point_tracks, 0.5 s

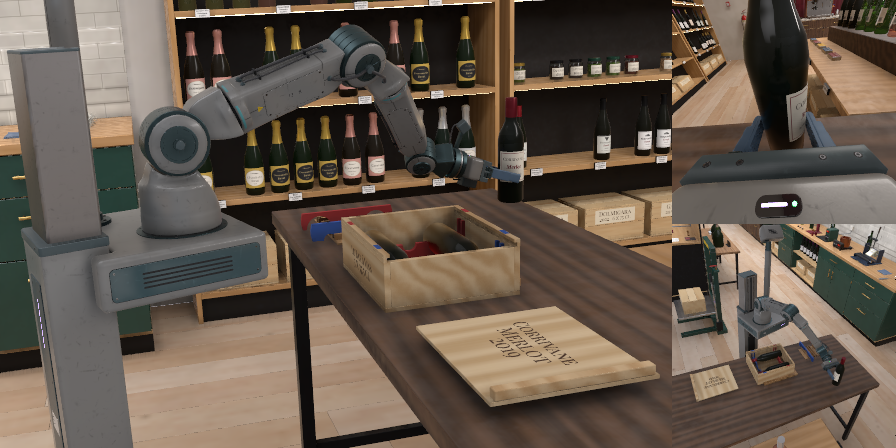R 399 -113 1898, 94 18 29, 25 22 -94, 59. Base. Camera 1306, -5 -97 -25
0: (460.4, 163.9, 1.864)
1: (499.4, 171.5, 1.935)
2: (514.5, 177.1, 1.861)
base: (0.000, 0.000, 0.000)

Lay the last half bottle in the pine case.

0: (458.0, 140.0, 1.828)
1: (497.0, 152.5, 1.898)
2: (511.2, 155.1, 1.833)
